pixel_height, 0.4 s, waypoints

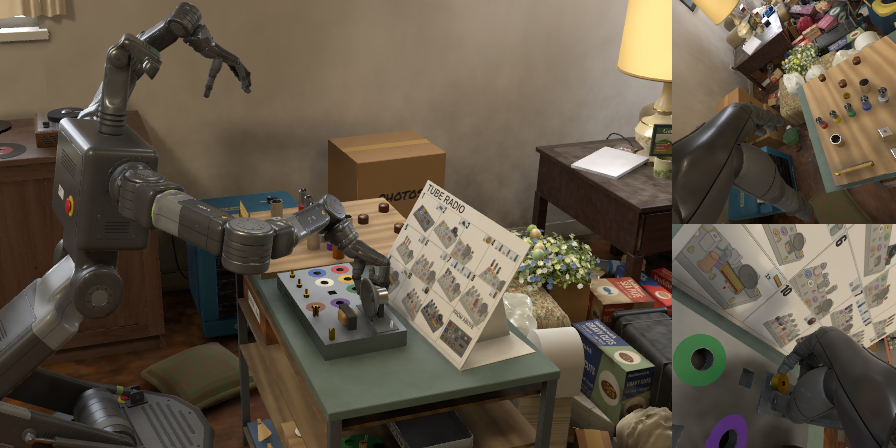R 93 942 1787, 5 92 -39, 99 -1 11, 12, tips 14 27 124, 16 64 125, 7 45 64, -10 43 57, -22 41 52. L -290 602 2330, 0 100 0, -88 0 -47, 96, tips 15 12 123, 21 -106 124, 4 -106 125, -13 -107 122, -28 -104 102. Base. Camera 1006, 0 39 92, 100 -1 0

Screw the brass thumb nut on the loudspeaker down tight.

R373297062500500500496t483505500i516496500m500500504r500499502l501499503 L226090404 B500500500
